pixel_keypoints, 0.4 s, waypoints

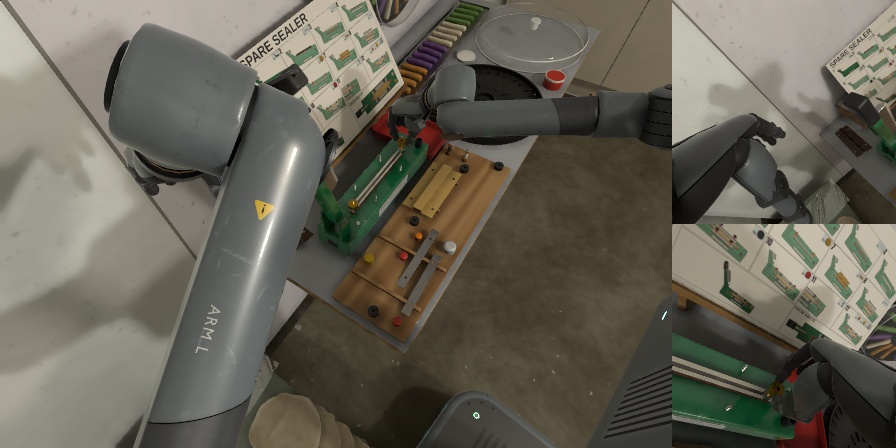R 163 -210 972, 7 55 83, -63 -62 47, 7, tips 16 31 123, 25 62 125, 6 45 64, -14 42 57. L -147 -33 454, 7 55 83, 74 53 -41, 96, tips 17 13 122, 29 -106 123, 6 -107 125, -18 -107 121. Base. Camera 1660, -7 -55 -83

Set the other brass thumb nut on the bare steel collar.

R568318515568380515563374511t502506499i499493498m500500500r500499500 L325332502403495501341420501 B500500500
